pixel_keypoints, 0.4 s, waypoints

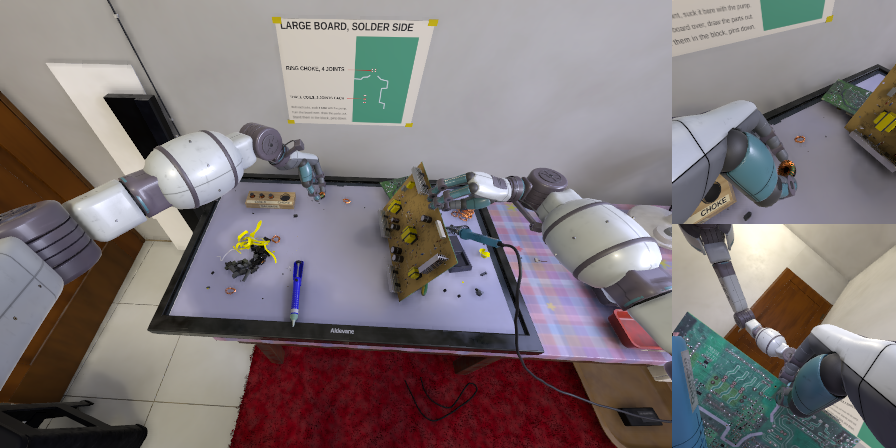R 261 -50 689, -80 31 52, -60 -45 -66, 0, tips 21 51 152, 29 68 153, 6 70 153. L -54 -102 850, 37 79 49, -30 60 -75, 13, tips 22 -34 153, 24 -80 155, 8 -56 78. Base. Head 0 52. Camera 1316, 0 -62 -78

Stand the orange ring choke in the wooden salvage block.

R649443499600472498598467498t501522491i500481491m500489493 L449395509457445545461440528t501488497i501511497m500500500 B500500500
